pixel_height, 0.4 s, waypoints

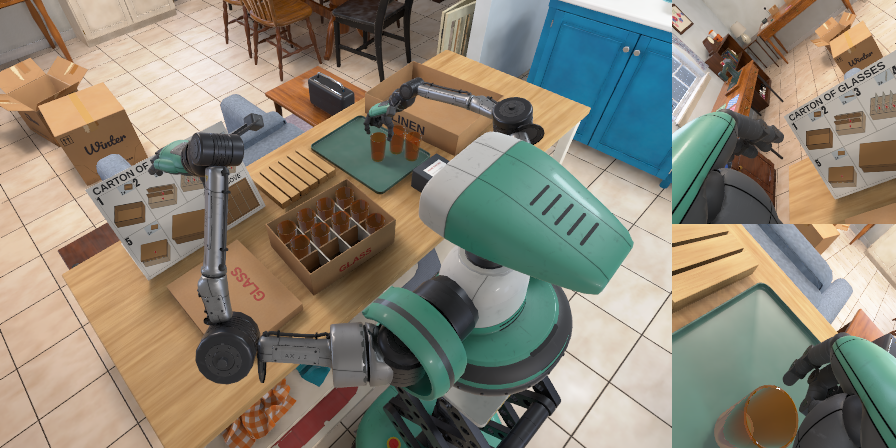R 96 922 1203, 1 100 -1, -84 1 54, 43, tips 15 7 124, 15 87 125, 7 44 74, -10 41 66, -22 39 59. L -316 575 627, -21 96 17, 76 27 -58, 96, tips 15 12 123, 21 -106 124, 4 -106 125, -13 -107 122, -28 -104 102. Base. Camera 1029, -4 75 66, 100 5 0

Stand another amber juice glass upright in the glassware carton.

R377137092500500500490t500507500i500492500m500500500r500500500l500500500 L191180455t500500500
